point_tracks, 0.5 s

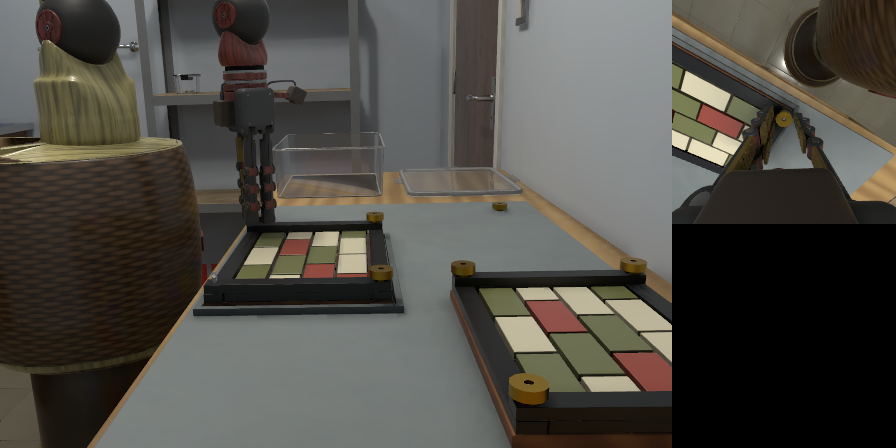R -125 -24 939, 3 97 24, -51 -19 84, 33. Camera 268, -3 -97 -24
0: (247.5, 127.7, 0.911)
1: (259.7, 210.0, 0.917)
2: (246.1, 204.2, 0.961)

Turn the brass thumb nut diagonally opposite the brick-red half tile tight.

0: (247.4, 128.1, 0.910)
1: (256.9, 209.3, 0.925)
2: (248.2, 205.7, 0.953)
